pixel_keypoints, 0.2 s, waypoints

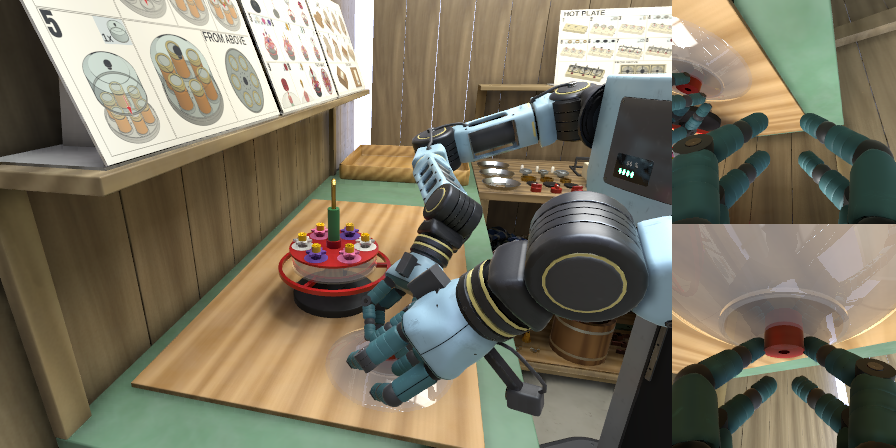R 71 169 595, -49 85 -17, 68 26 -69, 25, tips 18 -20 130, 19 21 131, -19 14 129, -19 -14 129. L 46 140 417, -53 55 65, -60 30 -75, 24, tips 18 20 131, 19 -20 131, -19 -20 131, -19 21 131. Base. Camera 427, -1 -93 -36

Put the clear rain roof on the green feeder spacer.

R585563498540664490556677508t500511496i500484494m500490496r500509496 L631633500533721504554689496t500500500i500500500m500500500r500500500 B500500500
